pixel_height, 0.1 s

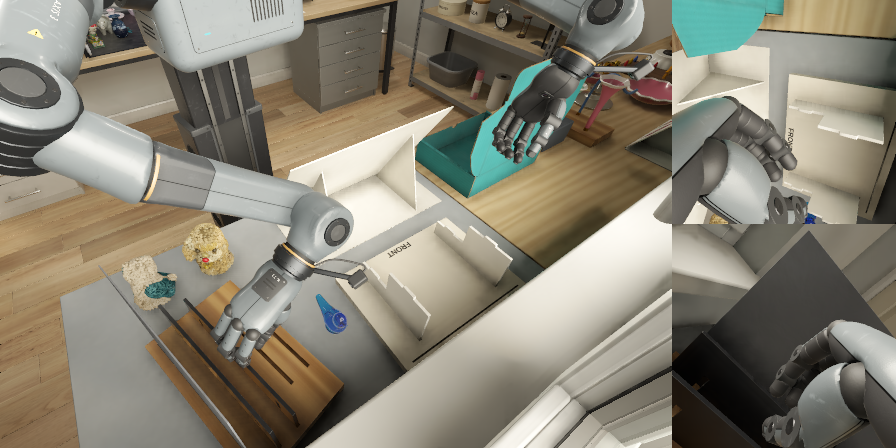R -131 514 221, -34 92 -20, -55 -37 -75, 18, tips 17 30 124, 25 64 125, 6 64 125, -14 64 121. L 329 365 510, -39 57 -72, 20 -72 -67, 24, tips 17 -26 123, 25 -67 125, 6 -67 125, -14 -67 121. Base. Camera 665, 0 73 68, 100 0 0

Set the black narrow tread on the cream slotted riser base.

R248348142499507499501t500500500i501500500m500500499r500500500 L523150299500500500501t500500500i500500500m500500500r500501500 B500500500
